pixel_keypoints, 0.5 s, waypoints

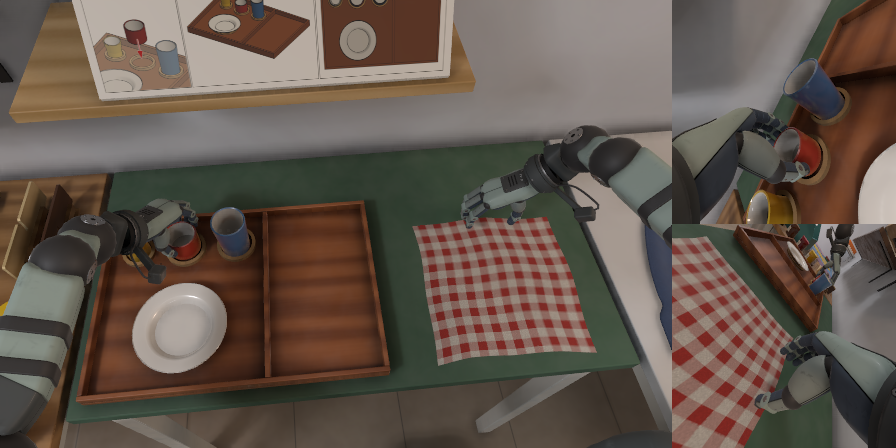R 277 -6 846, -1 54 84, -100 2 -2, 64, tips 12 1 104, 18 77 105, 3 77 105, -10 78 102. L -266 23 810, 8 44 90, -37 84 -38, 48, tips 13 -10 105, 19 -70 105, 4 -71 105, -11 -66 102. Base. Camera 755, 0 -54 -84

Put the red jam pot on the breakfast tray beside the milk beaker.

R674433500677493500628495500t500500500i500500500m500500500r500500500 L318474512337549511357494512t500501500i500498500m500499500r500498500 B500500500
